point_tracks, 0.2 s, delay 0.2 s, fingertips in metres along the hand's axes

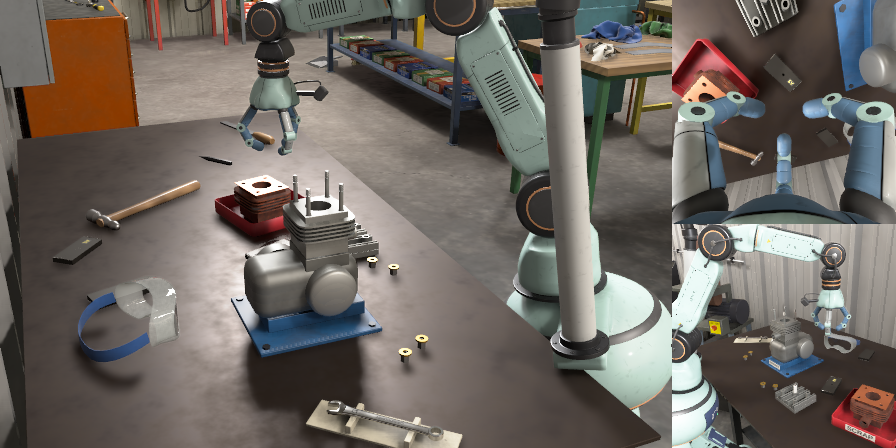R -117 -145 1494, 0 91 40, -54 34 -77, 46, tips 0 -31 132, 27 16 132, -27 16 133. Base. Camera 711, 0 -91 -41
0: (273.2, 89.2, 1.446)
1: (285.2, 145.0, 1.520)
2: (265.0, 154.0, 1.469)
3 thumb: (0.000, -0.031, 0.132)
4 index: (0.027, 0.016, 0.132)
5 middle: (-0.027, 0.016, 0.133)
base: (0.000, 0.000, 0.000)

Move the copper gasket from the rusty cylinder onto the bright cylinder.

0: (266.8, 98.3, 1.500)
1: (277.1, 151.3, 1.577)
2: (260.6, 161.0, 1.522)
